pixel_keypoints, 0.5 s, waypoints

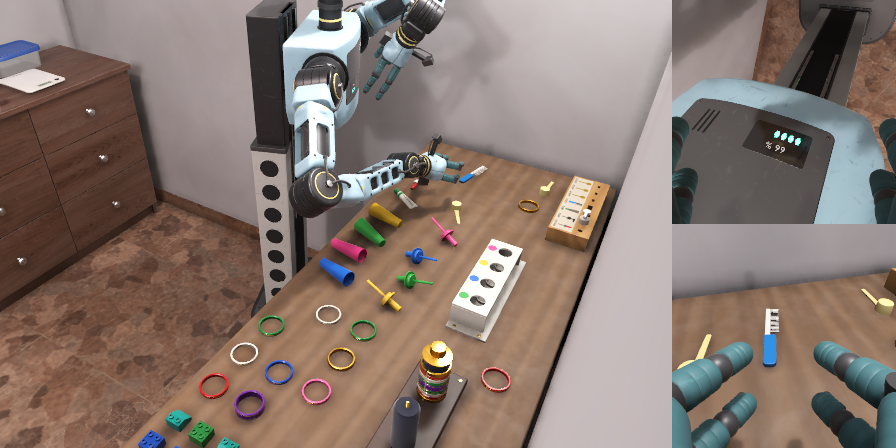R 323 -160 1555, 69 -5 72, 67 42 -61, 36, tips 19 -26 131, 19 26 131, -19 26 131, -19 -26 131. L 111 -388 1423, -41 39 82, -25 82 -51, 112, tips 19 66 131, 19 -66 131, -19 -66 131, -19 66 131. Base. Camera 1665, 0 -81 -59

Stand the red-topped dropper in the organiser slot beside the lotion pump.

R561418519569413525583419534i500500500m500500500r500500500 L565230500
